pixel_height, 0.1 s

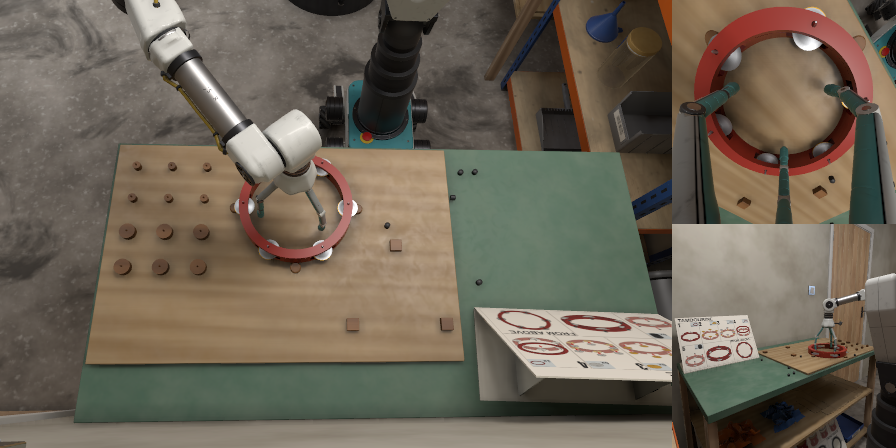R -33 977 389, 0 100 0, 95 0 30, 141, tips 0 -81 202, 65 38 203, -65 37 204. Base. Camera 1020, 5 94 33, 100 -6 0

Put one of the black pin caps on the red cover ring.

R296203043500500500532t500487497i516509496m483509496 B500500500
